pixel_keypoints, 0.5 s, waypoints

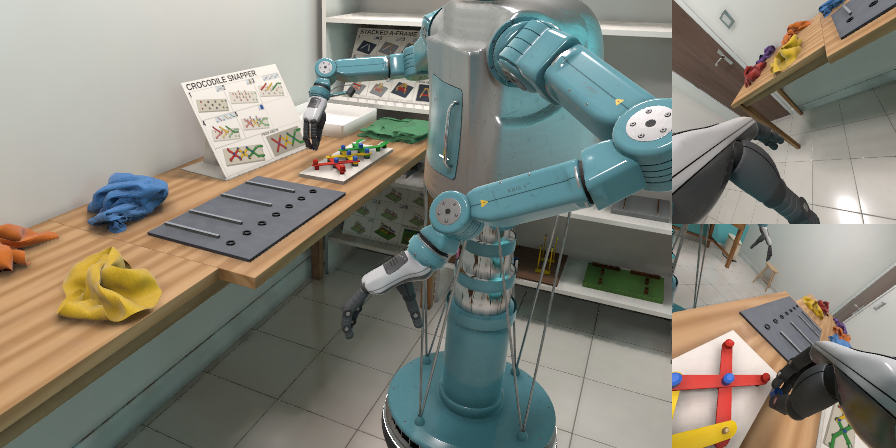R -63 -239 1726, -1 91 41, -43 36 -83, 7, tips 15 36 124, 24 58 126, 7 58 125. L 79 166 952, 0 91 41, 99 -6 13, 96, tips 15 12 123, 21 -106 124, 4 -106 125. Base. Camera 569, 0 -91 -41

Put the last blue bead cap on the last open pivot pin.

R494326526495383523492385528t501508498i499496498m500497499 L549552500580644500512652500 B500500500
